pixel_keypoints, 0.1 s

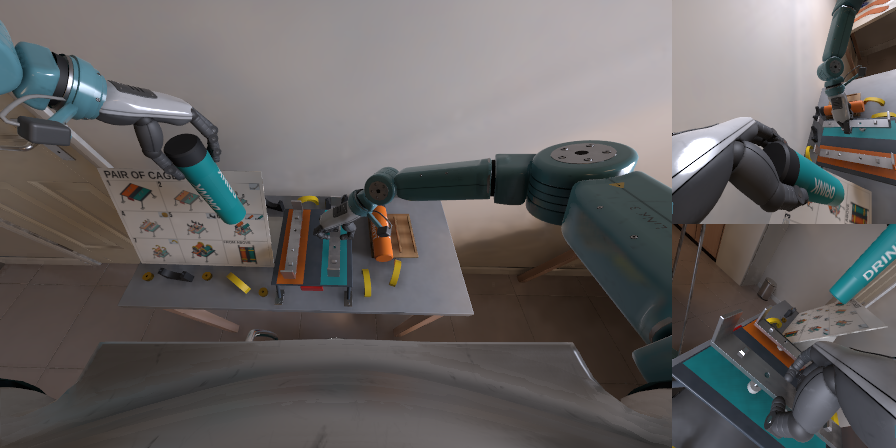R -3 41 627, 0 57 82, -100 -2 1, 15, tips 17 27 107, 18 67 107, 6 45 63. L -241 -108 386, 0 54 84, -65 64 -41, 47, tips 16 -13 124, 24 -75 126, 6 -76 124. Base. Head 0 57. Camera 1448, 0 -54 -84

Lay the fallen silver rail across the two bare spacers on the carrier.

R498481498501521499495520498t501510496i502491496m500500500 L310296496346417505373393489t502462490i498519495m500519493 B500500500
